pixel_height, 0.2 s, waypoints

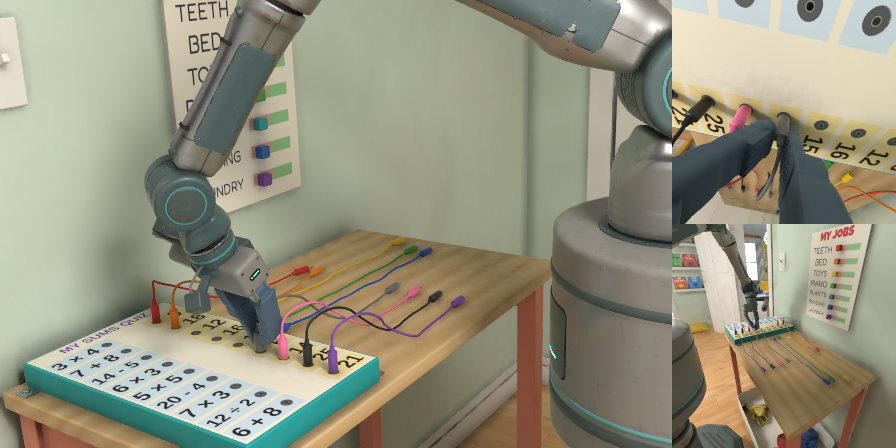R -126 476 1105, 30 89 34, -75 0 67, 11. Base. Camera 535, -2 29 96, 100 5 0

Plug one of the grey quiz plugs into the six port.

R261336051500500501490 B500500500
